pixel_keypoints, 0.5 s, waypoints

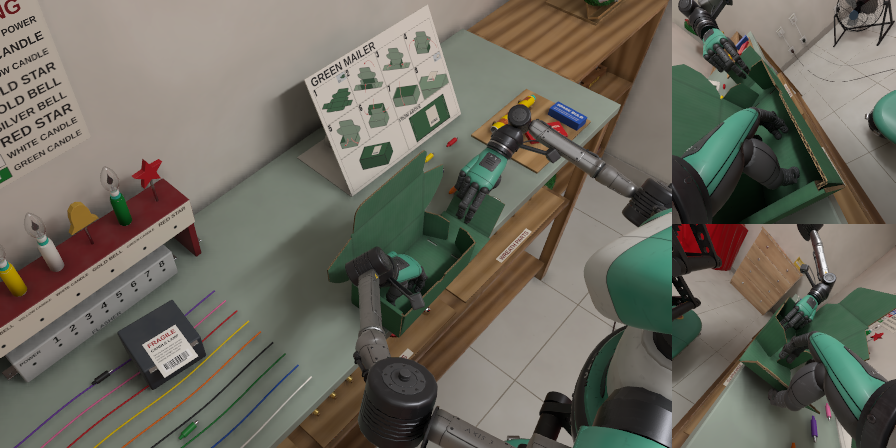R 301 -31 1444, -26 75 60, -56 39 -73, 52, tips 15 14 124, 24 80 125, 6 81 125, -10 41 63, -22 39 57. L 139 150 1344, 0 64 77, -69 56 -46, 55, tips 14 -12 124, 24 -84 125, 6 -80 125, -10 -41 65, -21 -39 58. Base. Camera 1142, 0 -64 -76

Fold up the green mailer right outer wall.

R642440495634483504617512506t500494500i500505501m500504501r500500504l500500502 L571563507554628507575599505t501498500i500502500m500499500r500500500l500500500 B500500500
